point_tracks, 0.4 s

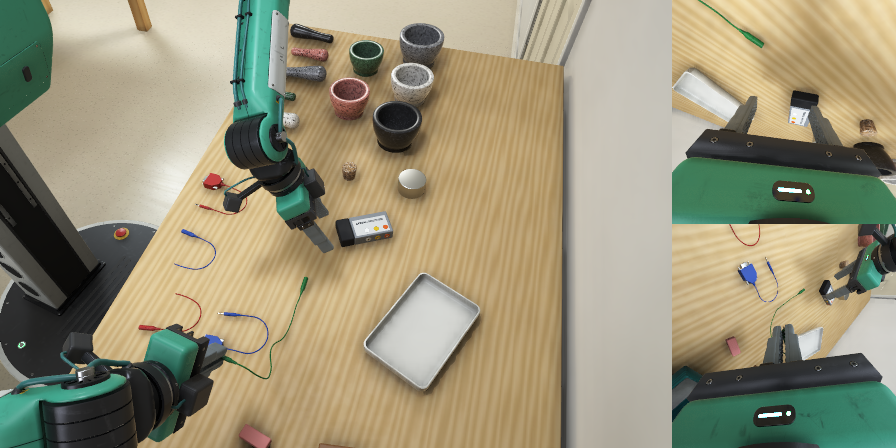R -157 170 652, 30 -4 95, 31 -94 -14, 5. L -22 6 880, 45 60 66, -11 -70 71, 74. Camera 1579, 0 -61 -79
0: (153.3, 388.4, 0.538)
1: (210.2, 364.1, 0.654)
2: (215.6, 346.6, 0.651)
10: (286.5, 181.2, 0.801)
11: (319.7, 208.3, 0.914)
12: (324.6, 246.6, 0.847)

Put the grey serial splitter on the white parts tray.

0: (152.9, 388.5, 0.537)
1: (210.5, 362.5, 0.653)
2: (214.8, 348.4, 0.650)
10: (306.3, 182.7, 0.824)
11: (336.1, 196.2, 0.943)
12: (348.3, 236.4, 0.887)
